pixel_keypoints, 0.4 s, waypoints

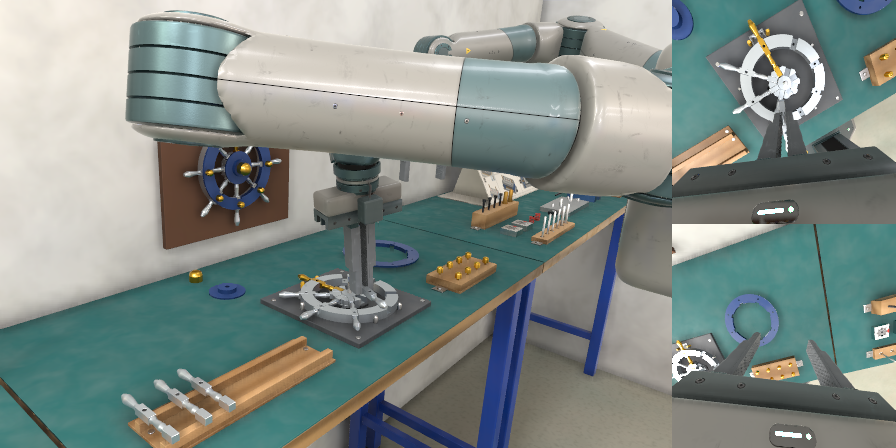R 194 -111 1179, -5 96 29, 90 -9 42, 87. L 41 96 847, 5 92 40, 88 -23 42, 9. Base. Camera 1186, 4 -96 -29

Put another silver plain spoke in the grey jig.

R590344500 L533500540539593541531600540 B500500500
